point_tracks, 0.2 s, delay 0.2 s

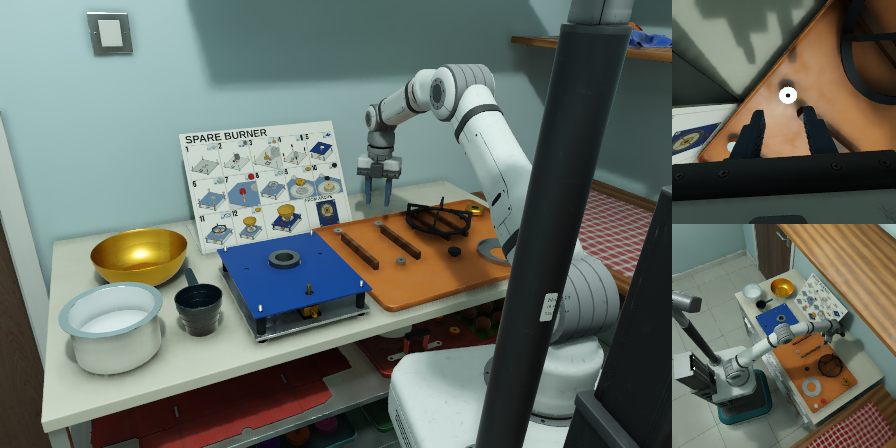R 113 -65 1330, -1 91 41, 96 13 -24, 40. Base. Camera 585, 3 -91 -42
0: (379.0, 156.4, 1.281)
1: (366.0, 198.0, 1.337)
2: (387.6, 200.5, 1.323)
base: (0.000, 0.000, 0.000)

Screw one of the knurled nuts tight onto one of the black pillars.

0: (381.4, 156.6, 1.285)
1: (367.8, 197.8, 1.342)
2: (389.4, 200.4, 1.328)
